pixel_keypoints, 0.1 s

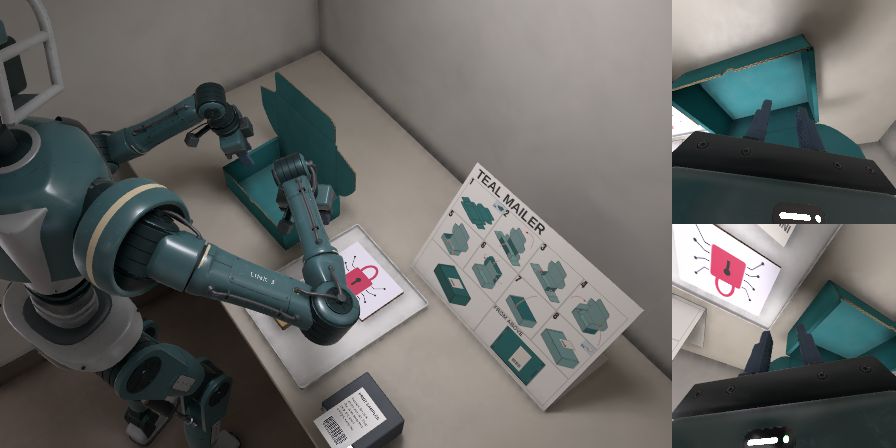R -43 -13 1363, 20 41 89, -97 -7 25, 34. L -210 -165 1471, 24 43 87, -19 -86 48, 34. Base. Camera 1234, -2 -59 -81

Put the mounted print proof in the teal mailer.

R473459496497493499473498494 L398362491419391491416421492
